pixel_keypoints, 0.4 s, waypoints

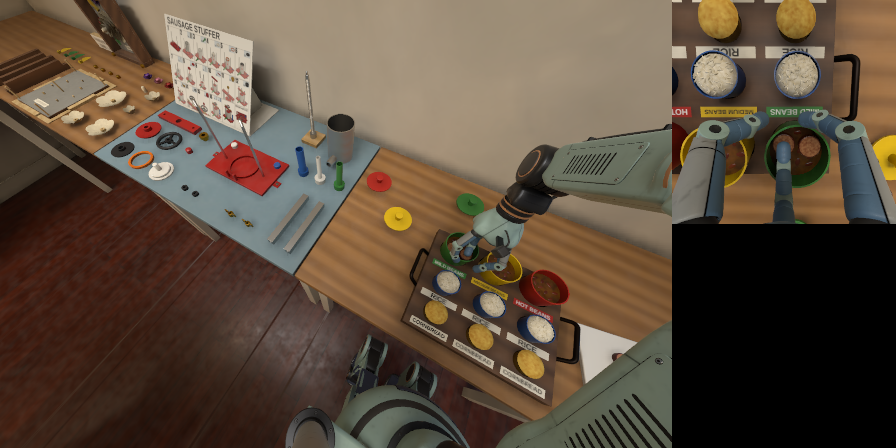R 330 87 561, -18 72 67, -51 -65 56, 39, tips 0 -28 147, 24 14 147, -23 13 146. Base. Camera 613, 0 -48 -88

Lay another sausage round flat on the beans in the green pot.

R664497489643564487620535495t500500500i500500500m498501501 B500500500
